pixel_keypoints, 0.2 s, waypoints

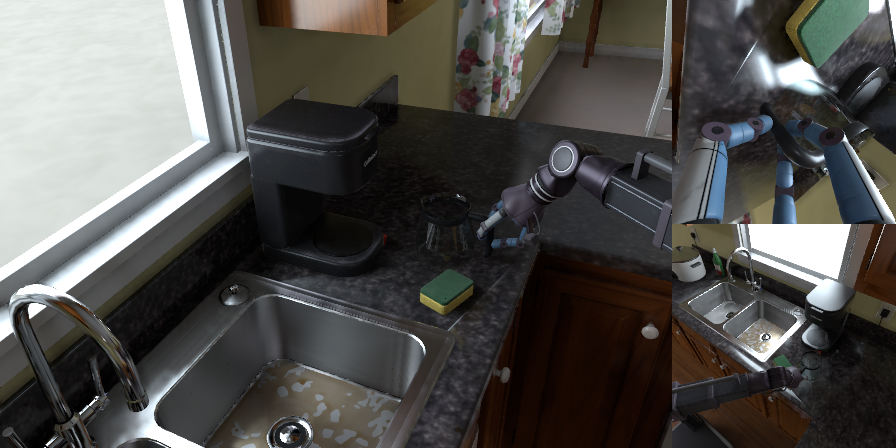R 313 22 1230, -45 54 71, -73 -68 5, 13, tips 0 -23 145, 9 5 146, -9 6 146. Camera 1705, -6 -84 -55

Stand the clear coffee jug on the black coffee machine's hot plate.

R689459495655515496645501496t500520490i475485480m525484479
